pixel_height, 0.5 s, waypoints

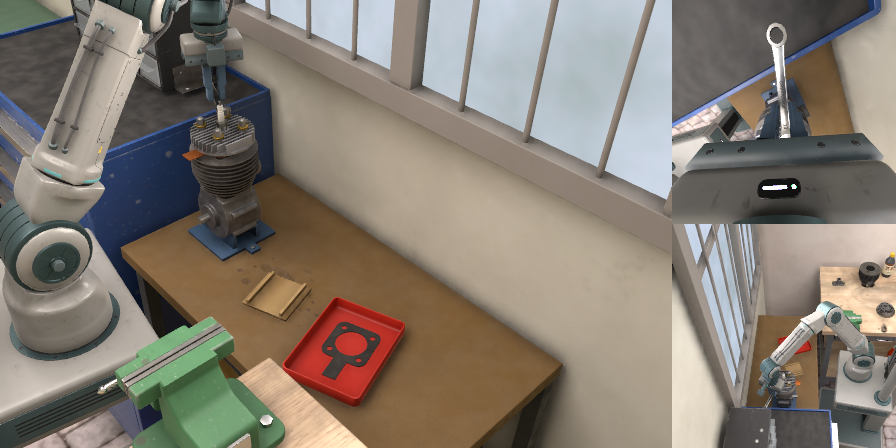R -228 665 1272, -1 100 0, 94 1 35, 13. Base. Camera 943, 1 61 79, 100 -2 0

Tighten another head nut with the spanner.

R210074313501479500487 B500500502
